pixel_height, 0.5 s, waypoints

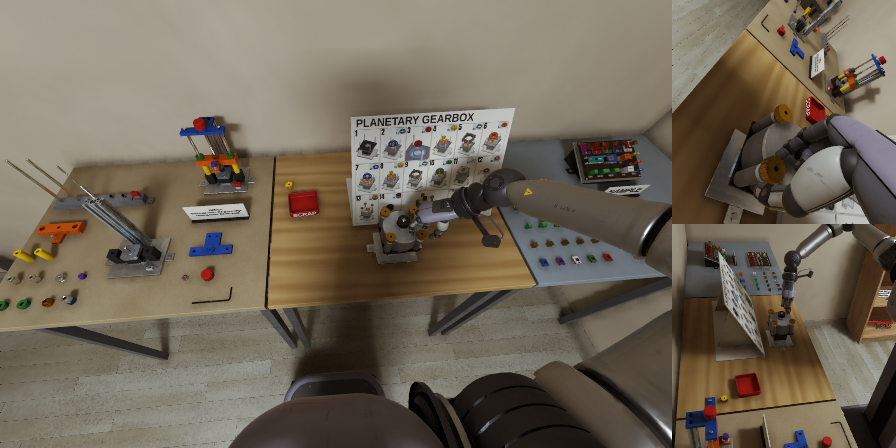R 205 542 331, 1 100 0, -97 1 25, 17, tips 13 19 104, 13 60 105, 5 37 62, -9 34 55. Base. Camera 670, 0 83 55, 100 0 0

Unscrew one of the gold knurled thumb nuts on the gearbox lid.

R421233128500511501496t500504500i500495500m500500500r500500500 B500500500
